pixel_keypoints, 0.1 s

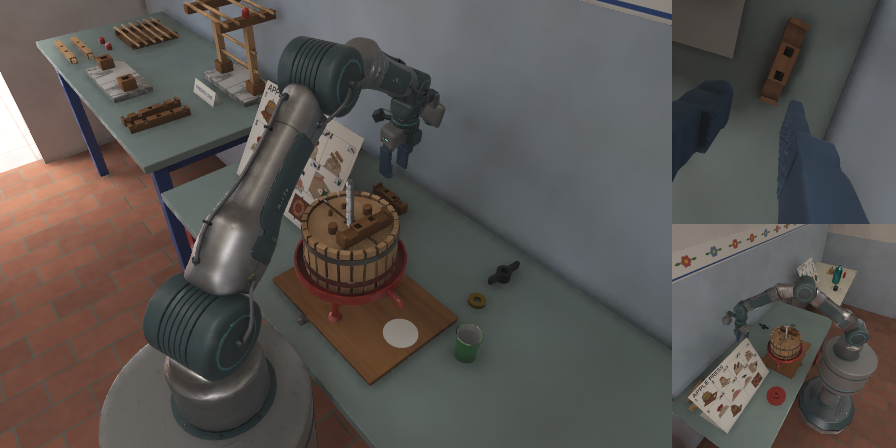R 166 -157 1287, 3 58 81, 76 -54 36, 41. Base. Camera 904, -2 -75 -66

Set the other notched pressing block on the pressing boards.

R567384542554438541572422538 B500500500
